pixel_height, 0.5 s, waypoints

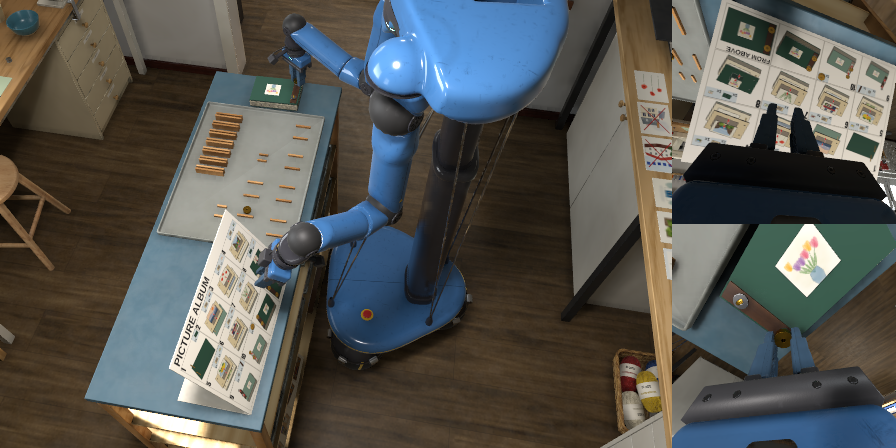R -122 1453 1524, 0 100 0, -69 0 72, 22. L -173 1300 678, -50 87 3, -7 0 -100, 22. Base. Camera 1510, 0 84 54, 100 -1 0

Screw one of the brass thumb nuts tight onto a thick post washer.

R297080055500624500478 L261277210
